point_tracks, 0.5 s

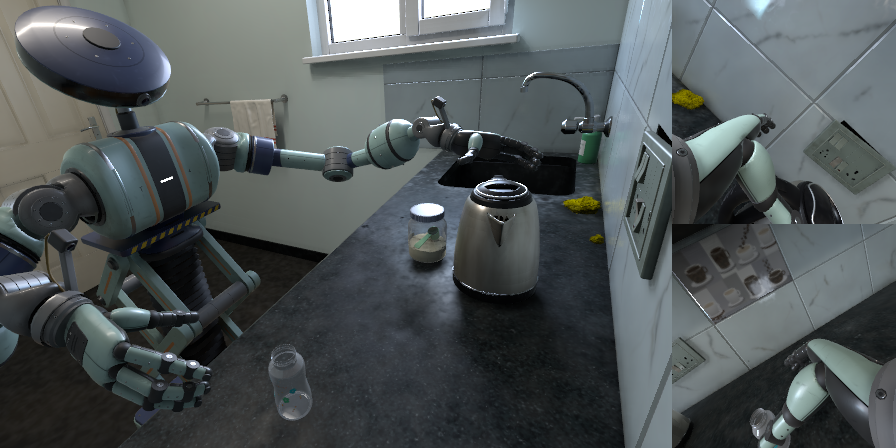R -172 146 443, 84 20 50, 42 35 -84, 96, tips 15 -12 123, 21 106 124, 4 106 125, -13 107 122. L 349 -128 764, 8 67 -74, -100 5 -7, 96, tips 15 36 107, 21 -130 107, 4 -131 108, -13 -131 104. Camera 481, -11 -90 -43
0: (74.6, 340.1, 0.383)
1: (189.3, 316.7, 0.492)
2: (198.2, 377.3, 0.395)
3: (0.015, -0.012, 0.123)
4: (0.021, 0.106, 0.124)
5: (0.004, 0.106, 0.125)
6: (-0.013, 0.107, 0.122)
10: (480.4, 134.1, 0.853)
11: (475.1, 163.1, 0.760)
12: (528.7, 160.8, 0.768)
13: (0.015, 0.036, 0.107)
14: (0.021, -0.130, 0.107)
15: (0.004, -0.131, 0.108)
16: (-0.013, -0.131, 0.104)

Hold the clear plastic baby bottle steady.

0: (106.7, 375.5, 0.403)
1: (207.7, 343.5, 0.515)
2: (225.0, 405.5, 0.420)
10: (484.1, 158.3, 0.912)
11: (478.5, 169.8, 0.801)
12: (531.4, 169.5, 0.801)
13: (0.016, 0.036, 0.107)
14: (0.021, -0.130, 0.106)
